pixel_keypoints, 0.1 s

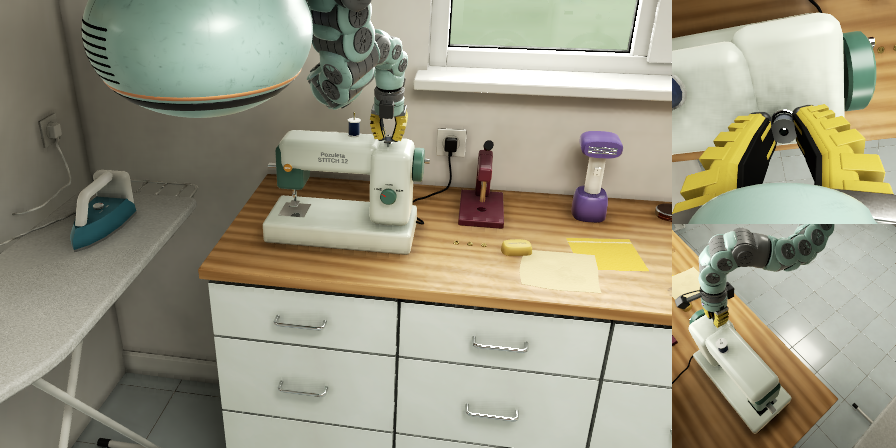R 126 -215 1674, 3 81 59, 98 9 -17, 15. Camera 866, -1 -89 -46

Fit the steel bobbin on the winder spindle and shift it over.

R552299501545367501557369502
